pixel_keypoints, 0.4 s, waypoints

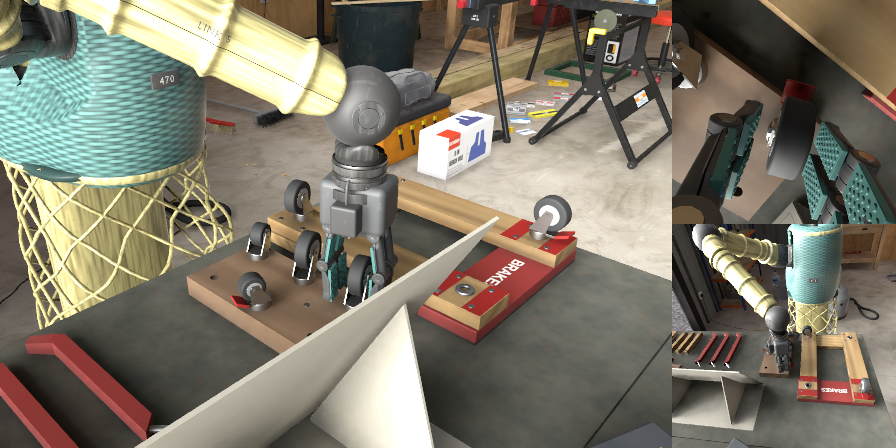R 26 76 808, 0 88 47, 92 19 -35, 47. Base. Camera 509, 0 -88 -47

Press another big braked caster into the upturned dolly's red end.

R522463503496583503545601503
